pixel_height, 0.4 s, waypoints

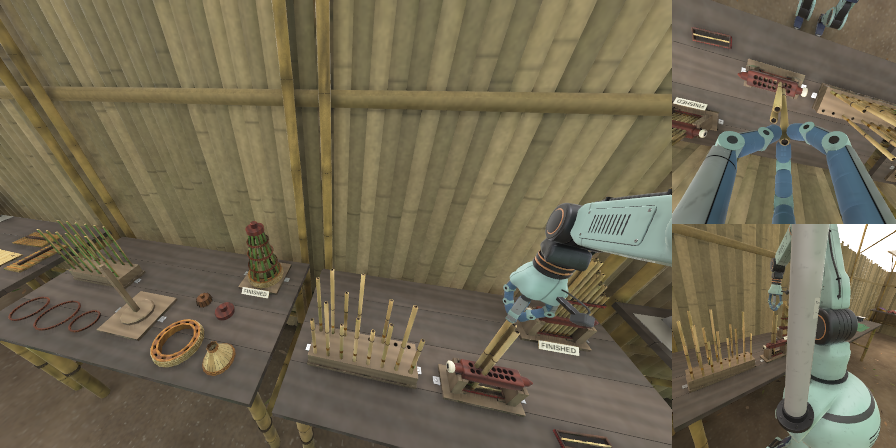R 425 473 322, -1 100 0, -90 -1 44, 9, tips 0 -12 146, 12 6 146, -12 6 146. Base. Head 11 34. Camera 854, 0 56 83, 100 0 0

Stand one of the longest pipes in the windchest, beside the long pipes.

R514306407500496500524t500488501i510507500m491506500
